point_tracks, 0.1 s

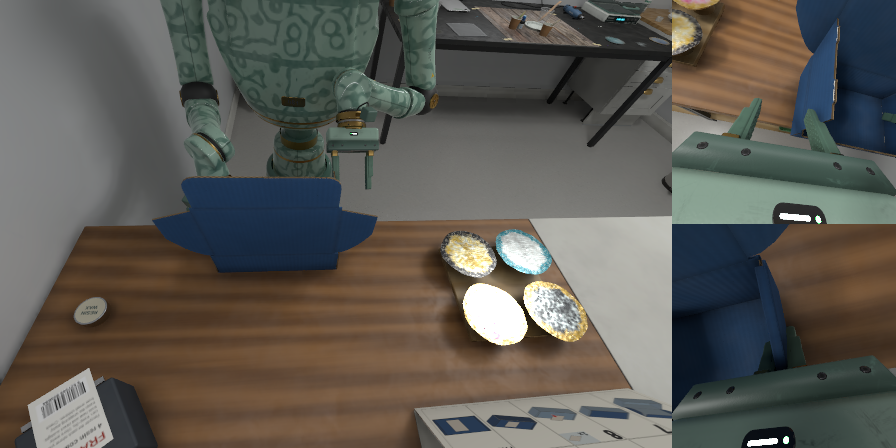R -254 42 669, -4 91 42, -99 1 -12, 9. L 38 -89 675, 2 100 9, -99 3 -13, 61. Base. Camera 1395, 8 -61 -79
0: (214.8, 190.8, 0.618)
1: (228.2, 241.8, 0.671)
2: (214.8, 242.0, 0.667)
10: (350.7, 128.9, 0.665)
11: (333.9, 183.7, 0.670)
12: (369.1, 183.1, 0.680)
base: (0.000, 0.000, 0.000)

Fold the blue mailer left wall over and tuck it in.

0: (215.8, 190.7, 0.622)
1: (227.7, 242.0, 0.671)
2: (218.4, 242.4, 0.669)
10: (354.6, 140.9, 0.616)
11: (331.3, 197.5, 0.642)
12: (368.4, 198.9, 0.654)
